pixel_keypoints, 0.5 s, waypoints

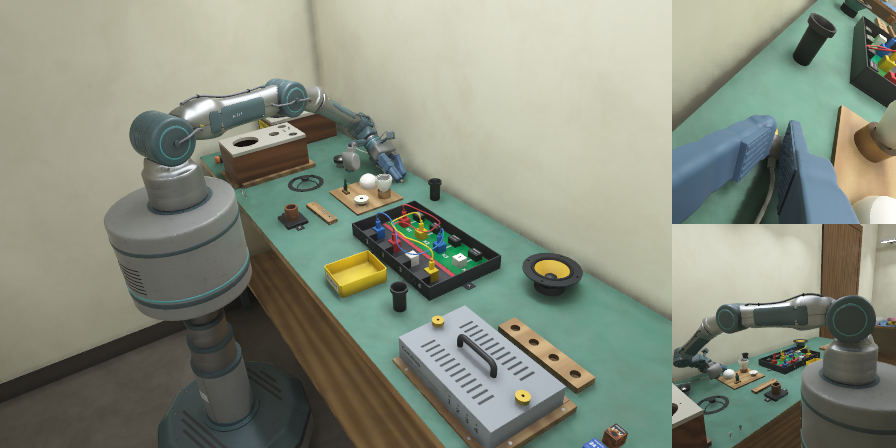R 213 -157 1712, 51 77 -37, -77 23 -60, 9. Base. Camera 784, -10 -85 -51

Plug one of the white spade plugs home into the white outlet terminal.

R534361494554400495550402499 B500500500
